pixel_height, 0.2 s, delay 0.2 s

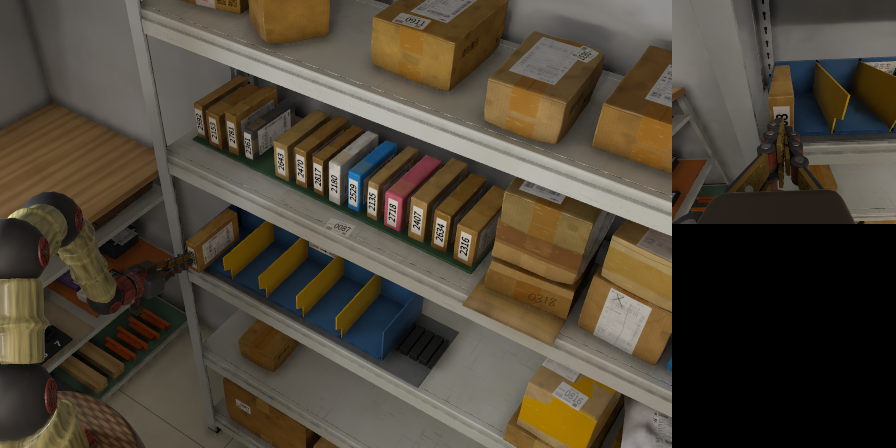R -395 1411 1423, 53 34 77, 82 0 -57, 0. Base. Camera 1483, 0 67 75, 100 0 0

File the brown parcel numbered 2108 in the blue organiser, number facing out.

R197253071500500500501 B500500500
